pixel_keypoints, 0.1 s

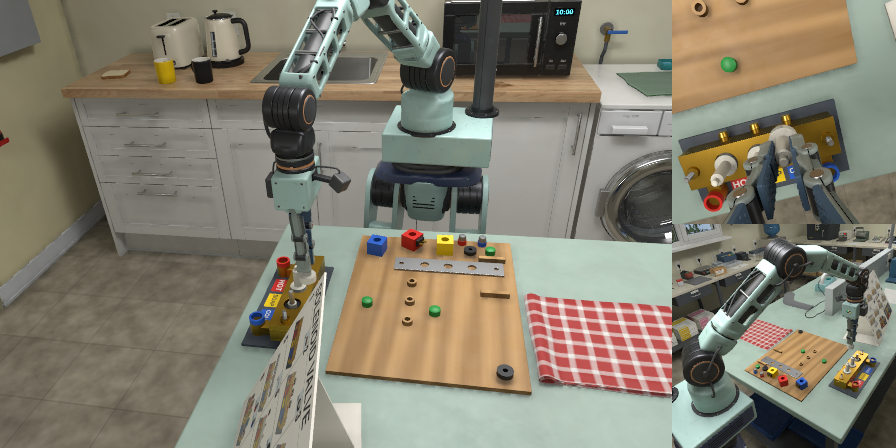R -56 61 992, 6 86 51, -19 51 -84, 15. Base. Camera 709, -5 -86 -51

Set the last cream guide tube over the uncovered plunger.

R446467506455549499452558512 B500500500
